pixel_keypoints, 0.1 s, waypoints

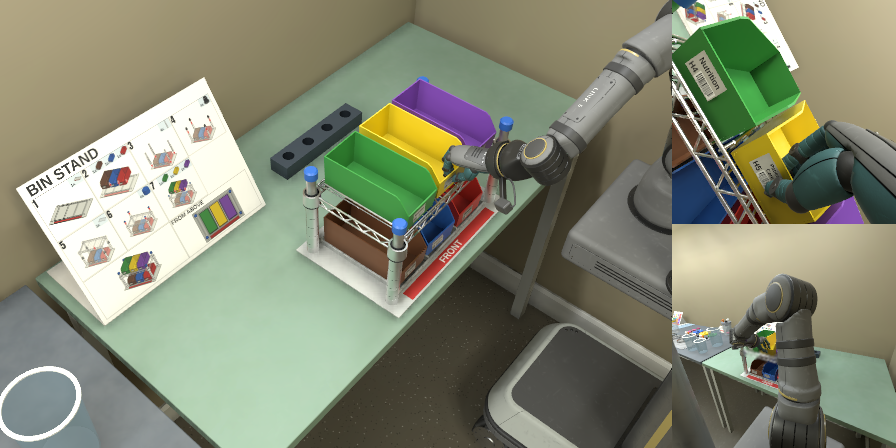R 216 -88 1348, -15 35 93, -81 -57 9, 0, tips 13 35 104, 17 43 105, 3 42 105. Base. Camera 1146, 1 -67 -74

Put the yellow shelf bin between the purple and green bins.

R635387501619434501610425501t502532481i498478487m502484490 B500499500
